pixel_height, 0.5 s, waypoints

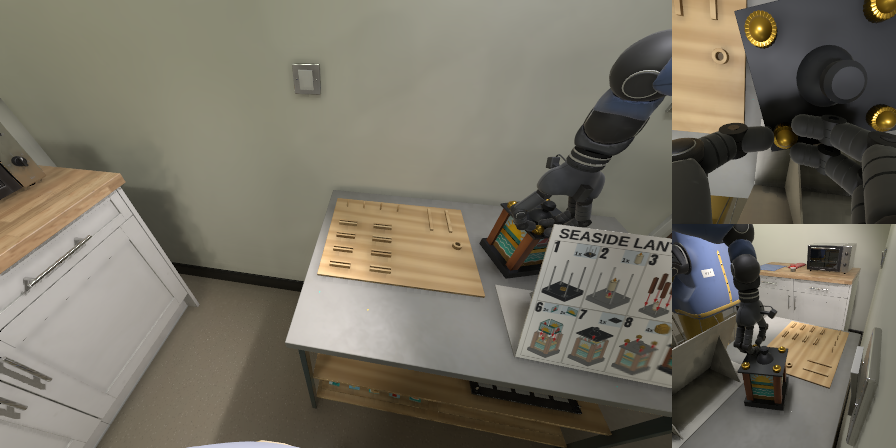R 486 442 459, 0 100 0, 99 0 -12, 15, tips 0 -21 159, 15 16 160, -15 17 160. Base. Camera 611, 0 68 74, 100 1 0

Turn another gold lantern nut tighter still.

R537229168500500500485t500508496i500492497m500492496 B500500500
